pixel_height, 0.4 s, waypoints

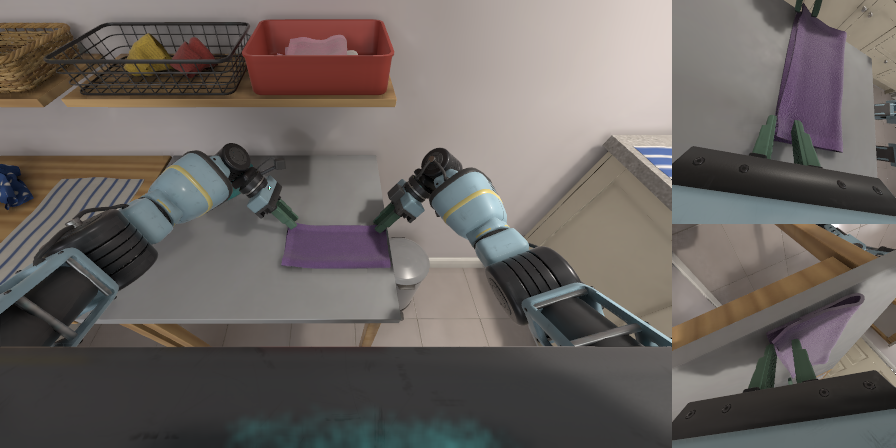R 117 552 430, -61 76 -21, 0 -26 -97, 23. L -118 546 438, 61 76 -22, -1 -27 -96, 23. Base. Head 0 52. Camera 580, 0 79 62, 100 0 0

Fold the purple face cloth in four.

R378220030509500500500 L291216036508499500500 B500500500
